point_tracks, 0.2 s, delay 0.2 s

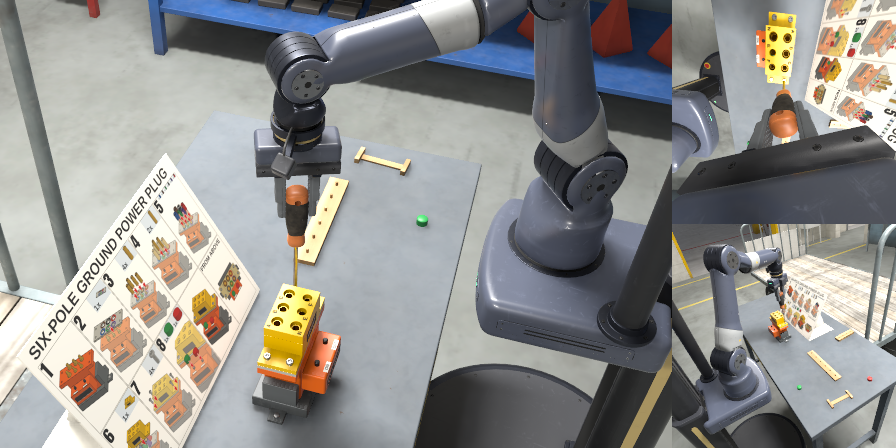R -55 -25 1160, -4 73 68, -99 5 -12, 31. Base. Camera 1893, 4 -74 -68
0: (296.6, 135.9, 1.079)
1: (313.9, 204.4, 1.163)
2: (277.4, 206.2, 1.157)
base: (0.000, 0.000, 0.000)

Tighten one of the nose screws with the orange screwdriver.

0: (294.6, 138.6, 1.082)
1: (304.2, 201.1, 1.175)
2: (282.9, 214.5, 1.152)
